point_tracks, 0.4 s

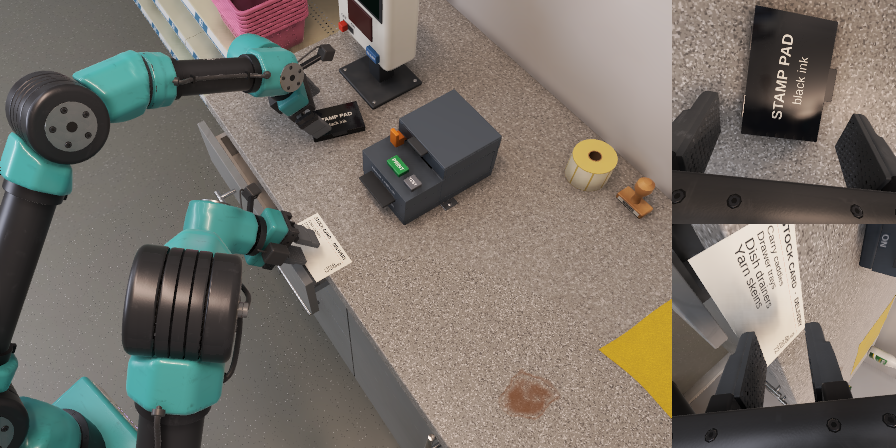R -58 41 1105, 76 20 62, 55 -70 -45, 34. L -43 -230 1245, 54 34 77, 23 82 -52, 94. Camera 1001, -6 -51 -86
0: (246.4, 233.0, 1.031)
1: (295.2, 255.9, 1.117)
2: (311.0, 235.3, 1.093)
10: (277.9, 79.3, 1.152)
11: (319.9, 130.8, 1.216)
12: (308.0, 89.8, 1.275)

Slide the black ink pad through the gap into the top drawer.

0: (226.0, 255.0, 1.056)
1: (285.6, 264.0, 1.129)
2: (294.7, 244.3, 1.094)
10: (277.9, 79.3, 1.153)
11: (320.0, 130.8, 1.216)
12: (308.0, 89.8, 1.275)
